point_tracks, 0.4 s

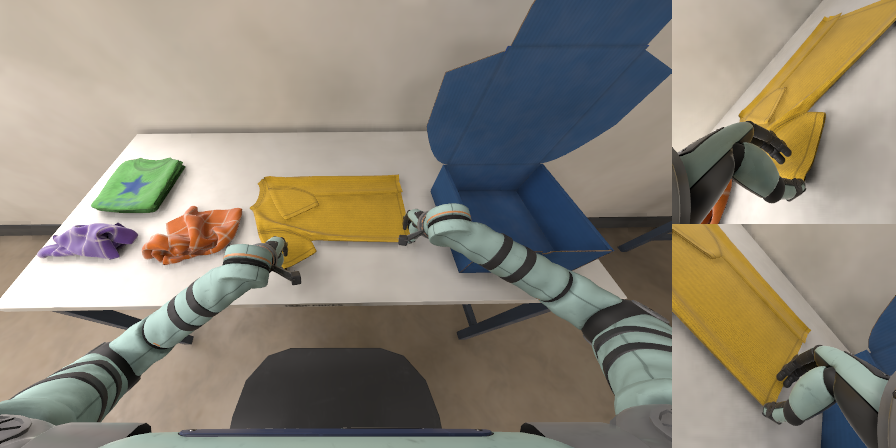R 203 26 630, 0 58 82, -1 -82 58, 31, tips 12 18 105, 18 61 105, 3 62 106. L -139 96 582, 0 58 82, 1 82 -58, 31, tips 13 -17 104, 18 -62 106, 3 -61 105. Base. Head 0 48. Camera 563, 0 -58 -82
0: (420.7, 204.8, 0.532)
1: (409.4, 240.3, 0.615)
2: (405.8, 224.9, 0.645)
3: (0.012, 0.018, 0.105)
4: (0.018, 0.061, 0.105)
5: (0.003, 0.062, 0.106)
10: (270.1, 235.3, 0.484)
11: (279.9, 269.4, 0.567)
12: (282.5, 251.2, 0.596)
13: (0.013, -0.017, 0.104)
14: (0.018, -0.062, 0.106)
15: (0.003, -0.061, 0.105)
base: (0.000, 0.000, 0.000)
head: (-0.001, 0.836)

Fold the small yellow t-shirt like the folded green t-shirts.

0: (418.1, 210.5, 0.550)
1: (407.4, 244.2, 0.633)
2: (404.0, 229.0, 0.663)
3: (0.012, 0.017, 0.105)
4: (0.018, 0.062, 0.106)
5: (0.003, 0.061, 0.106)
10: (271.5, 240.5, 0.501)
11: (280.8, 272.9, 0.584)
12: (283.3, 255.0, 0.614)
14: (0.018, -0.062, 0.105)
base: (0.000, 0.000, 0.001)
